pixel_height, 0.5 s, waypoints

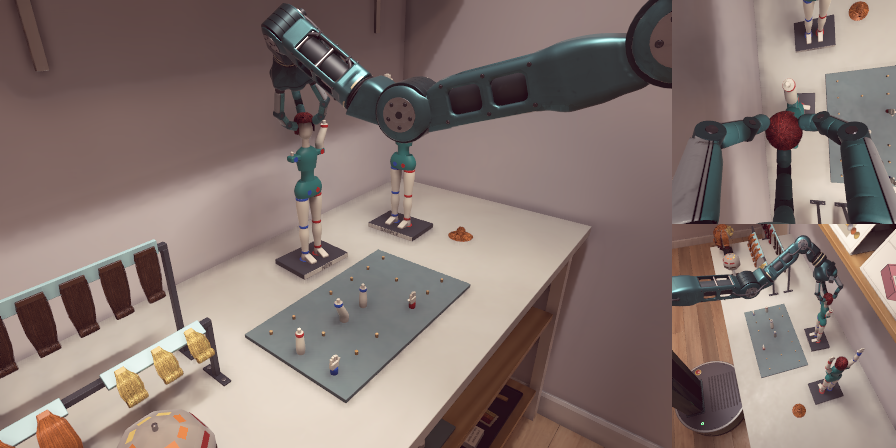R -77 231 1013, 12 91 39, 24 35 -90, 38, tips 0 -27 151, 24 14 151, -24 14 151. Base. Camera 596, -1 44 90, 100 2 0

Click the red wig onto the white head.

R303121356500500500485t500518492i475488487m525485485 B500500500
